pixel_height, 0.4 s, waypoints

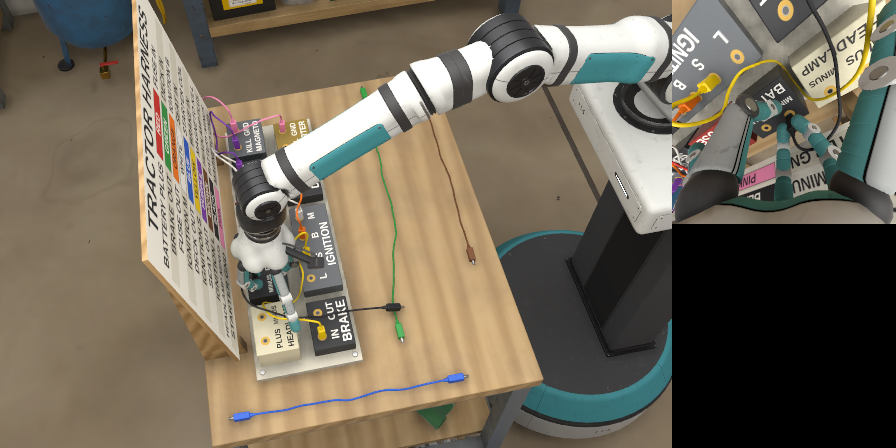R -179 1078 599, -10 99 -2, -98 -10 -19, 19, tips 0 -18 147, 113 -37 129, 11 13 146, -11 14 146, -112 -36 129. Base. Camera 1171, -4 84 55, 100 5 0

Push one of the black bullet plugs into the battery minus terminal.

R266277082500500498485t500500500i500499500m480496492r520495492l500500500
